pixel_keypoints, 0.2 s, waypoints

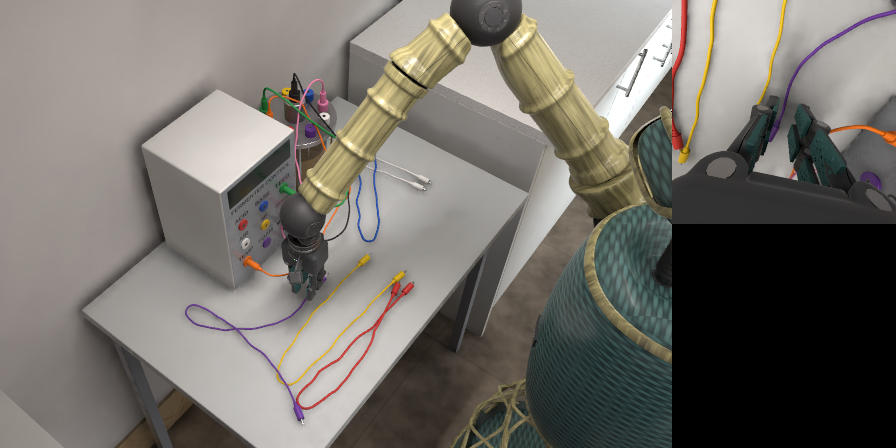R -61 126 1509, 0 62 79, -87 -39 31, 24. Base. Camera 1283, 2 -65 -76

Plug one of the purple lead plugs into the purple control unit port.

R469538504481595502463578506 B500500500
